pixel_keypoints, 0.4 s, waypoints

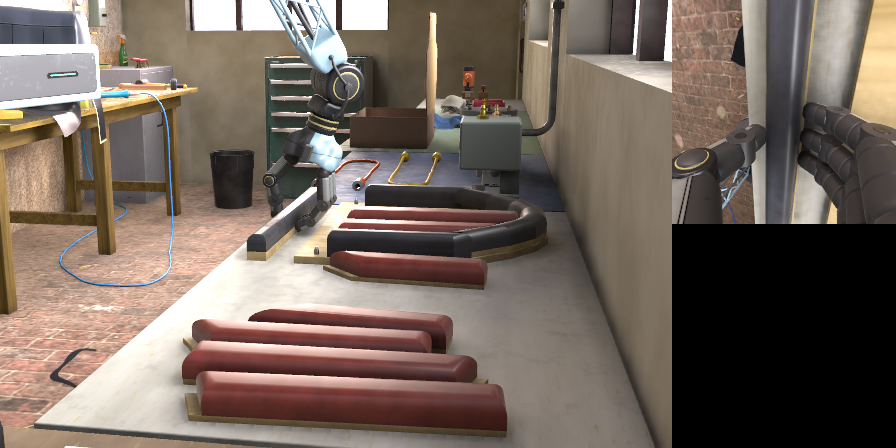R -87 -23 1746, -32 91 27, 93 36 -11, 35, tips 0 -30 176, 30 27 178, 0 28 178, -30 28 178. Camera 394, 0 -98 -22

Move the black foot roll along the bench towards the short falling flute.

R473393493446471492462481493t500530488i500483494m500482494r500482493
